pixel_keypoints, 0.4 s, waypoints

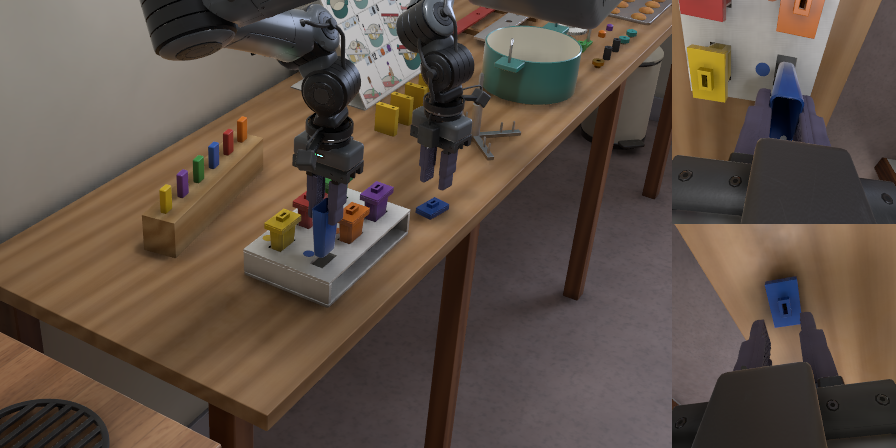R 176 -81 1838, -4 85 53, -74 -38 55, 30. L -15 -19 1596, -4 85 53, 85 31 -43, 25. Base. Camera 969, 4 -85 -53

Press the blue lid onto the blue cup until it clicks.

R604346503609445503586430503 L491391505499500505477488504 B500500500
